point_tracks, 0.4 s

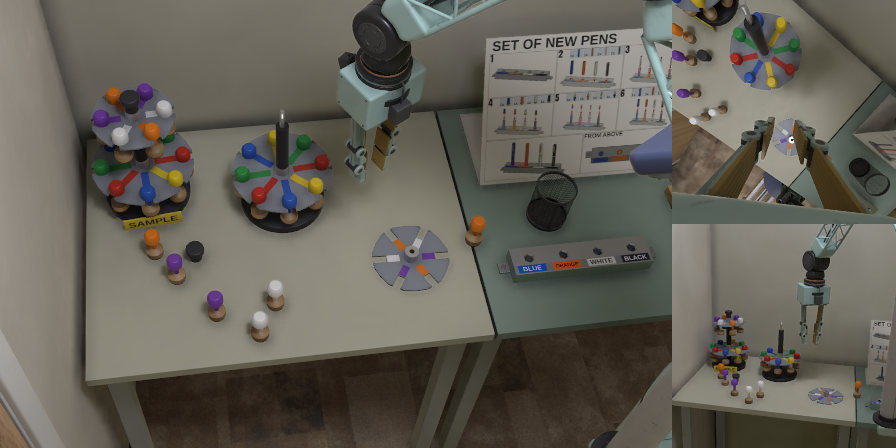R 60 -110 1637, -6 56 83, 79 -48 38, 39. Camera 2296, 5 -57 -82
0: (374.8, 117.7, 1.538)
1: (355.7, 169.0, 1.626)
2: (380.9, 154.0, 1.648)

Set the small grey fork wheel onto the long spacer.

0: (410.3, 160.5, 1.576)
1: (393.4, 211.1, 1.661)
2: (412.2, 191.5, 1.689)
